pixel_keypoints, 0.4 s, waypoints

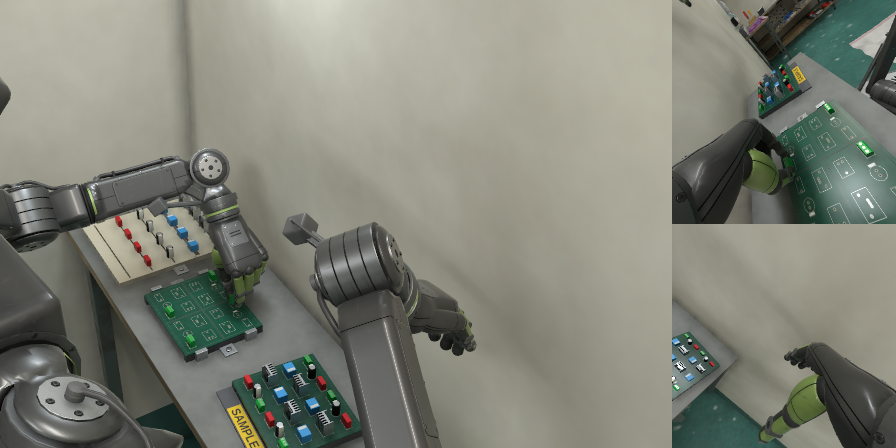R 75 149 873, -6 80 59, 73 -37 57, 96, tips 15 -12 123, 21 106 124, 4 106 125, -13 107 122, -28 104 102. L -173 124 1347, -5 81 58, -59 -49 64, 3, tips 15 -34 124, 16 -58 125, 7 -45 63, -10 -42 56, -22 -41 51. Base. Camera 940, 6 -80 -59

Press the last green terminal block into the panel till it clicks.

R580575500 L395524502396605500400613502t502484495i503516494m500500500r500500500l500500500 B500500500
